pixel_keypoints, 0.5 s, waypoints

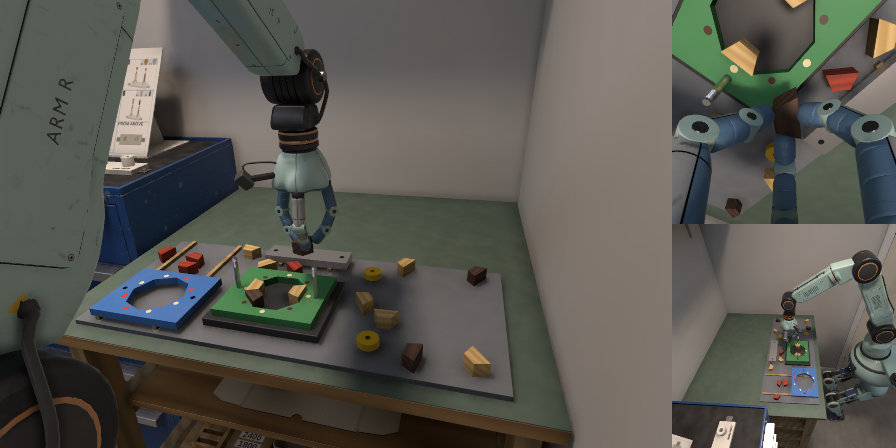R -48 23 703, 5 92 40, 11 -40 91, 19, tips 0 -17 146, 17 10 146, -13 8 146. Base. Camera 417, -4 -91 -41

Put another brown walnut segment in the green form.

R428448508434555517437545498t500503499i495496498m500501500 B500500500
